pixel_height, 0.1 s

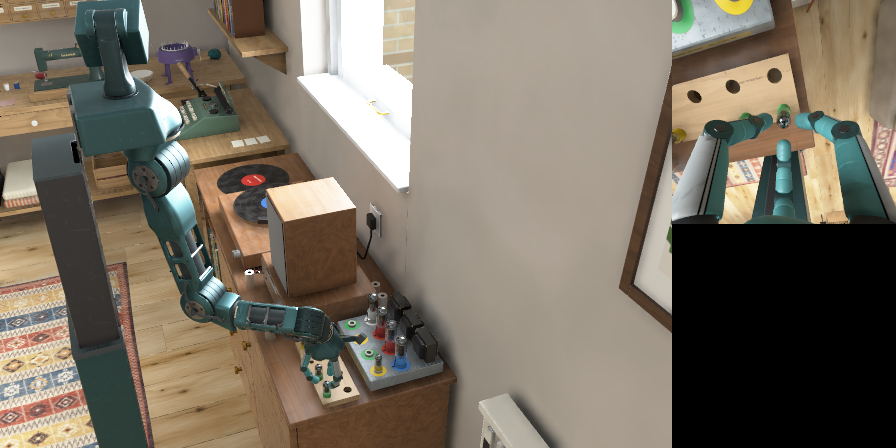R -54 1225 1268, 0 100 0, -42 0 -91, 32, tips 0 -24 152, 21 12 152, -21 12 152. Base. Camera 1295, -1 52 85, 100 2 0

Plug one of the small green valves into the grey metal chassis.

R325382051500500500497t500502500i498499500m502499500 B500500500
